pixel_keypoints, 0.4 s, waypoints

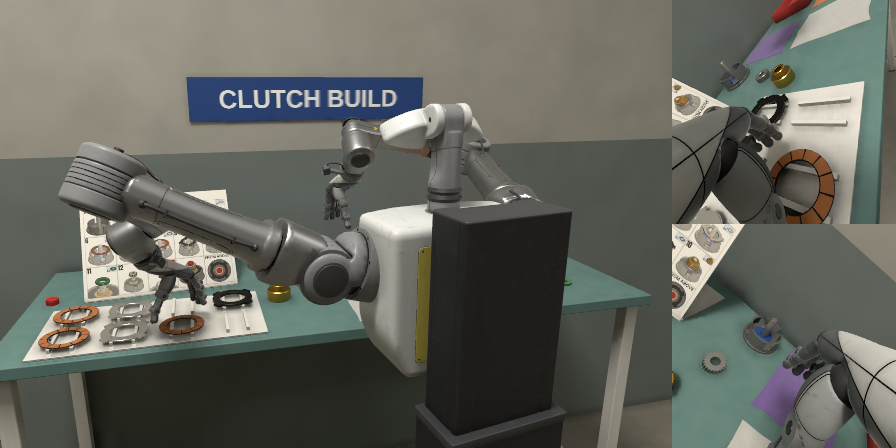R 3 -12 1462, 1 97 25, -37 -23 90, 104, tips 9 -10 133, 25 112 135, 7 113 135, -11 113 131. L -373 206 1238, 0 97 23, -52 20 -83, 104, tips 8 17 129, 25 -119 131, 6 -120 132, -12 -120 127. Base. Camera 564, 0 -97 -25

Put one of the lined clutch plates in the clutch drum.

R501430501508500501492485501 L342561503325646502364620502t500500501m500500500 B500500500
